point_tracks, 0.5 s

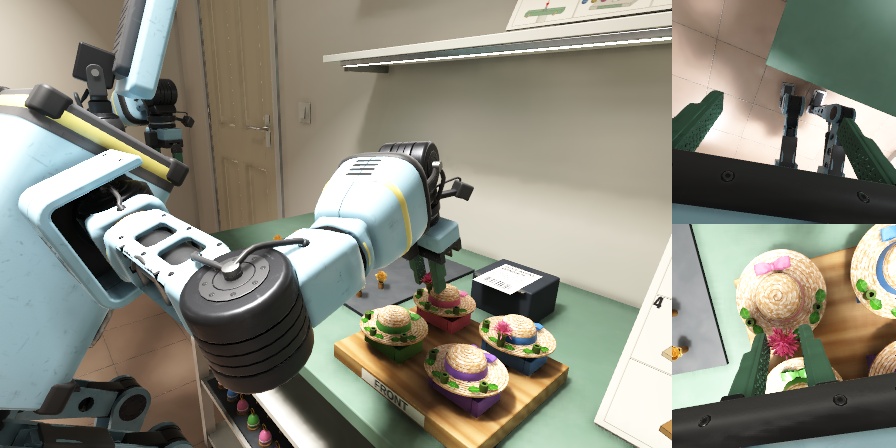R 154 92 655, 26 82 51, 60 28 -75, 29. L -453 -137 1082, 0 95 31, 73 21 -65, 110. Base. Camera 407, 0 -95 -31
0: (417.1, 218.9, 0.593)
1: (417.3, 273.4, 0.673)
2: (440.6, 284.8, 0.637)
10: (162.0, 127.0, 1.045)
11: (179.4, 175.5, 1.039)
12: (157.5, 169.4, 1.124)
base: (0.000, 0.000, 0.000)

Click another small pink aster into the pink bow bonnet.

0: (417.5, 232.3, 0.598)
1: (423.2, 287.9, 0.668)
2: (432.7, 292.9, 0.654)
10: (162.0, 127.1, 1.045)
11: (179.3, 175.6, 1.039)
12: (157.5, 169.5, 1.124)
